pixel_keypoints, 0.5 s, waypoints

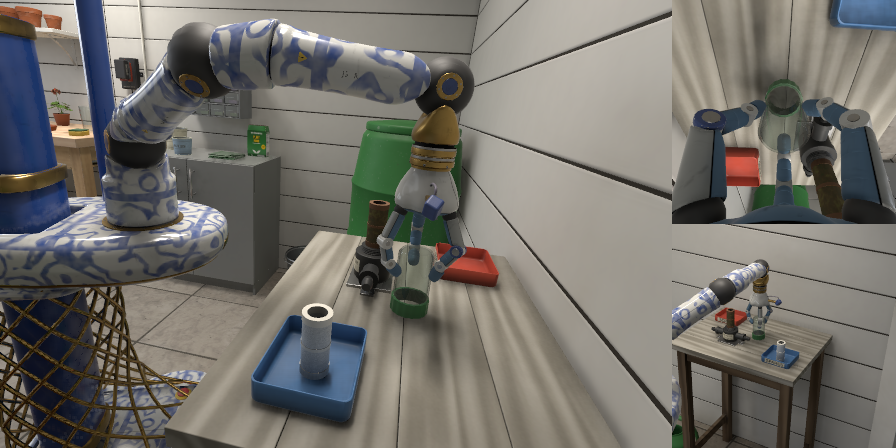R 119 63 534, -8 94 32, -77 -26 58, 47, tips 0 -31 146, 27 16 146, -27 16 146. Camera 1150, 7 -94 -32

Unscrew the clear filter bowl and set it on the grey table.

R589457506592579514561562497t500529487i465480478m536480478
